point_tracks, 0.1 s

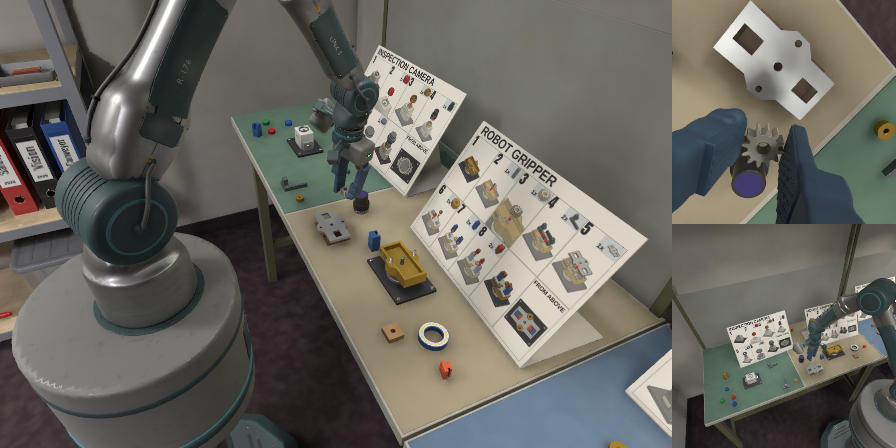R 12 -88 1052, -10 70 70, -74 -52 42, 27. Base. Camera 706, 0 -77 -63
0: (346.0, 143.9, 0.967)
1: (347.6, 190.7, 1.042)
2: (332.9, 181.1, 1.062)
base: (0.000, 0.000, 0.000)

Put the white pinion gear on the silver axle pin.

0: (363.5, 157.5, 0.924)
1: (364.3, 205.2, 0.998)
2: (351.2, 194.7, 1.020)
